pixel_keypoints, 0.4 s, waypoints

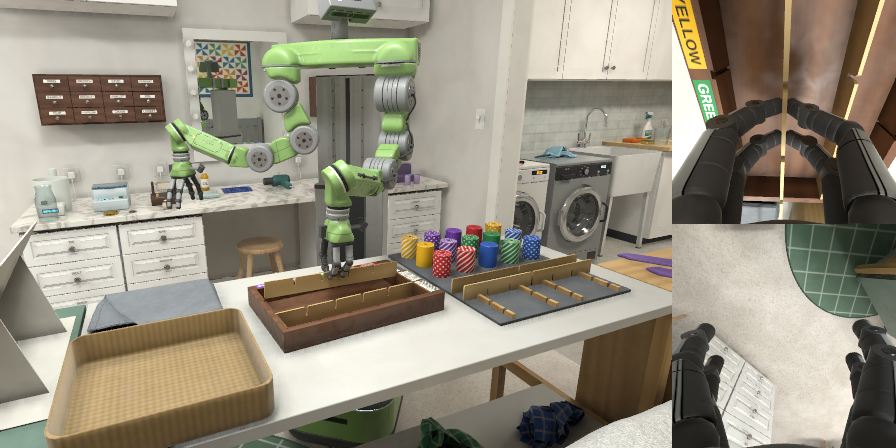R -558 -86 1668, 1 96 27, -27 27 -93, 126, tips 18 -74 147, 18 74 147, -18 74 147, -18 -74 147. L -2 129 1187, -4 96 26, 46 25 -85, 0, tips 18 7 145, 18 -7 145, -18 -7 146, -18 7 146. Base. Camera 535, -1 -96 -27

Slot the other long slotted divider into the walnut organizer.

R347416500361458500338471500t500500500i500500500m500500500r500500500 L497519502500585505497581505t500485492i500523487m500524487r500476486 B500500500
